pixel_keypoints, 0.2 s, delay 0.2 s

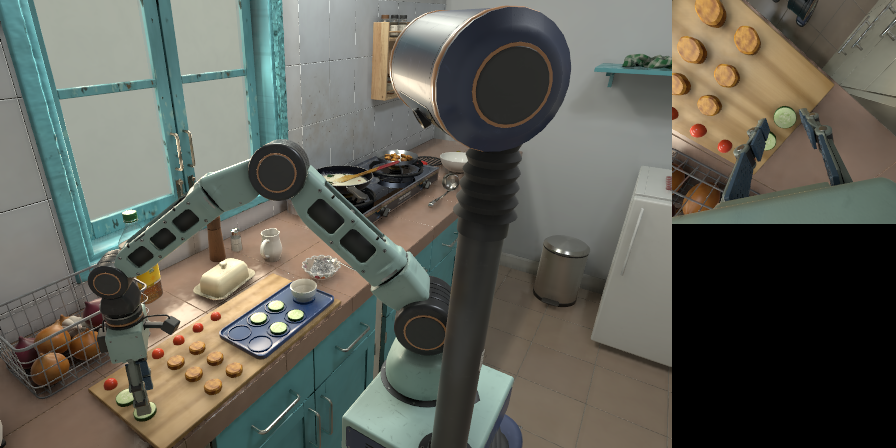R -388 342 889, 1 91 42, 31 40 -86, 55. Base. Camera 750, 0 -91 -42

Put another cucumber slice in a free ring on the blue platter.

R297693507311741507304783506 B500500500
